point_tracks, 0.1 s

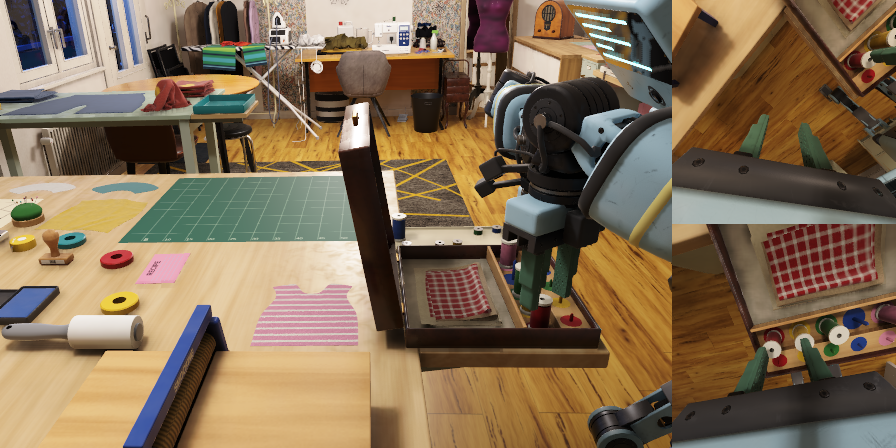R 307 72 870, 2 91 41, 6 -41 91, 46. L 246 79 656, 3 91 40, 88 -22 43, 42. Base. Camera 523, -3 -92 -40
0: (542.5, 197.6, 0.821)
1: (538.5, 280.2, 0.840)
2: (527.3, 259.7, 0.900)
10: (558.1, 194.6, 0.607)
11: (563.7, 283.3, 0.669)
12: (525.6, 297.9, 0.642)
base: (0.000, 0.000, 0.000)

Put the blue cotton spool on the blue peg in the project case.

0: (526.4, 188.7, 0.851)
1: (523.0, 268.7, 0.870)
2: (513.1, 249.5, 0.930)
10: (558.0, 194.5, 0.608)
11: (563.6, 283.3, 0.670)
12: (525.5, 297.8, 0.643)
